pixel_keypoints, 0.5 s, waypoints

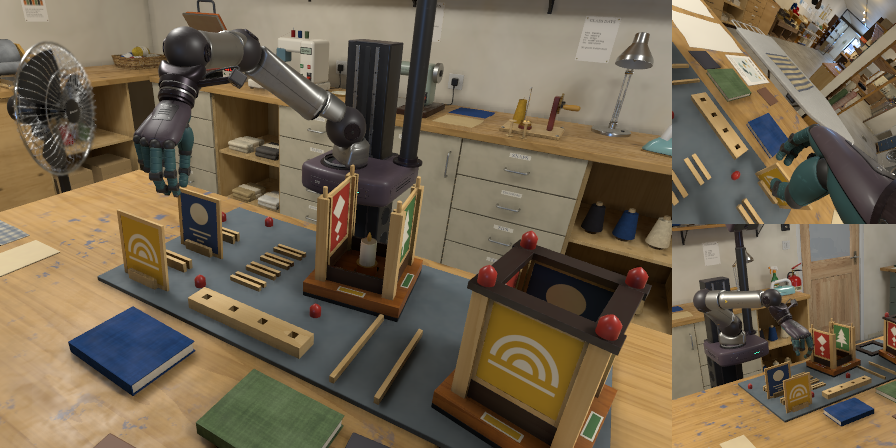R -272 -68 772, -4 90 42, -17 41 -89, 25, tips 15 27 124, 23 67 126, 6 67 125, -10 40 66, -21 39 60. Base. Camera 493, 5 -90 -44

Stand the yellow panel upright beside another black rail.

R289376512313470512288484514t500500501i500500500m500500500r500500500l500500500 B500500500
